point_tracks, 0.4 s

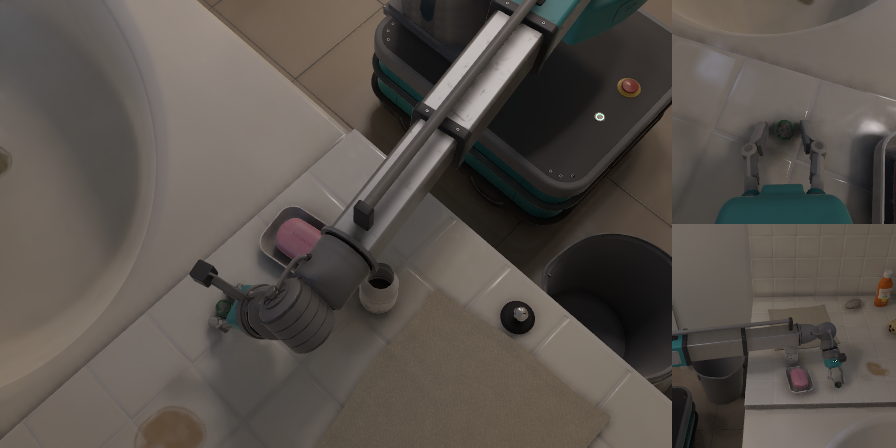R -158 116 932, -58 5 81, 41 -85 34, 35. Camera 919, -2 -38 -92
0: (264.8, 311.0, 0.835)
1: (213.6, 323.4, 0.923)
2: (231.9, 288.4, 0.942)

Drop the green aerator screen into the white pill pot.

0: (265.0, 310.9, 0.835)
1: (216.6, 317.9, 0.926)
2: (229.2, 293.7, 0.939)
